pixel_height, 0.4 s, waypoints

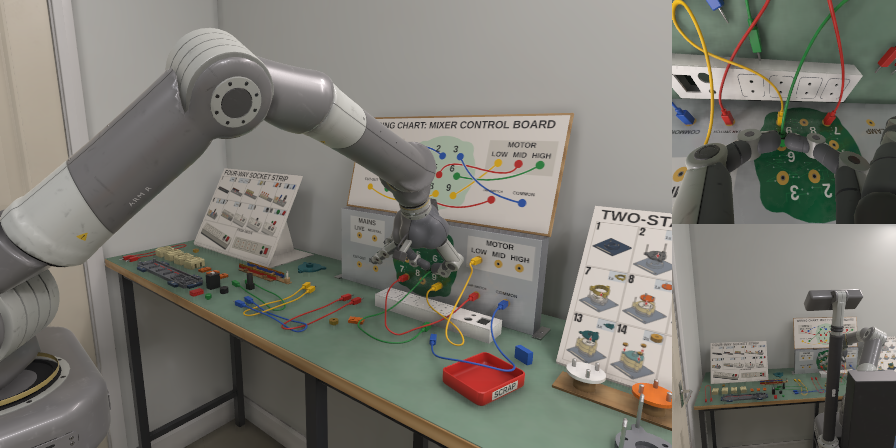R 207 310 930, 29 84 46, -77 -8 64, 4, tips 0 -16 159, 30 126 155, 0 11 160, -30 126 155. Base. Camera 416, 0 22 98, 100 1 0

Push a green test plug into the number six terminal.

R432267106500500500496t500515490i500500500m500478485r500500500 B500500500
